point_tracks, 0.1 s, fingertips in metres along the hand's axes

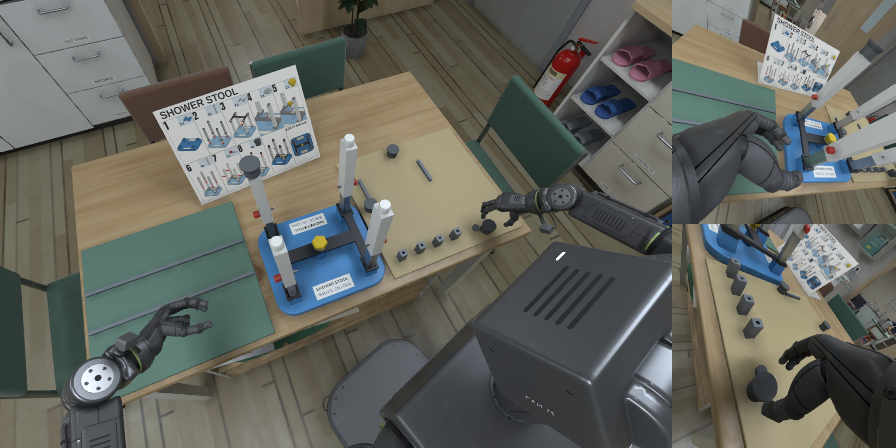R 464 -14 997, -2 47 88, -87 -44 22, 52, tips 12 7 104, 20 71 106, 6 72 105, -8 34 55, -18 33 50. L -261 180 676, 85 -2 52, 45 54 -72, 36, tips 13 -15 104, 19 -63 106, 5 -64 105, -8 -34 55, -18 -33 50. Base. Camera 1683, 2 -47 -88
0: (514.4, 195.8, 0.891)
1: (506.7, 223.6, 0.990)
2: (482.6, 212.8, 1.005)
3 thumb: (0.012, 0.007, 0.104)
4 index: (0.020, 0.071, 0.106)
5 middle: (0.006, 0.072, 0.105)
6 ring: (-0.008, 0.034, 0.055)
7 little: (-0.018, 0.033, 0.050)
10: (132.1, 324.7, 0.613)
11: (205.4, 324.9, 0.655)
12: (200.5, 304.2, 0.696)
13 thumb: (0.013, -0.015, 0.104)
14 index: (0.019, -0.063, 0.106)
15 middle: (0.005, -0.064, 0.105)
16 ring: (-0.008, -0.034, 0.055)
17 little: (-0.018, -0.033, 0.050)
base: (0.000, 0.000, 0.000)

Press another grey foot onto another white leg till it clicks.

0: (514.1, 195.9, 0.892)
1: (506.4, 223.6, 0.990)
2: (482.4, 212.9, 1.005)
4 index: (0.020, 0.072, 0.106)
7 little: (-0.018, 0.033, 0.049)
10: (132.2, 324.7, 0.613)
11: (205.4, 324.8, 0.655)
12: (200.5, 304.2, 0.696)
13 thumb: (0.013, -0.014, 0.104)
17 little: (-0.017, -0.033, 0.050)
